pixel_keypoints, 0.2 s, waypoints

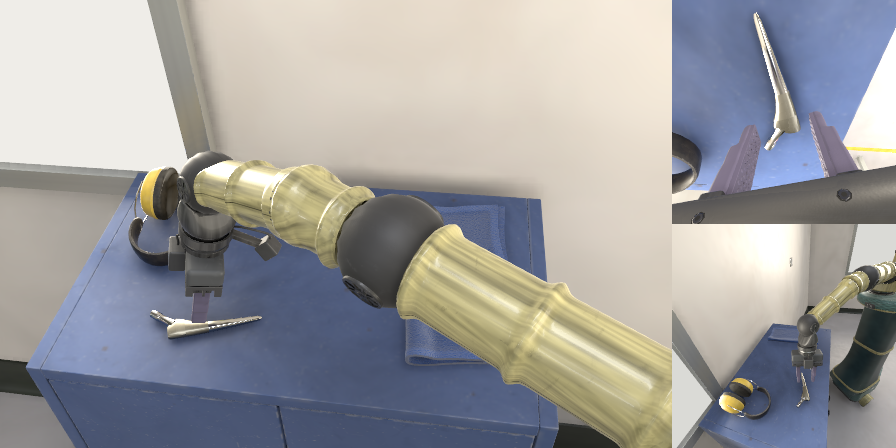R -196 108 979, -20 71 68, 16 71 -69, 46. Camera 811, -5 -72 -69

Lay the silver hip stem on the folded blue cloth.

R370524500362584500363639500
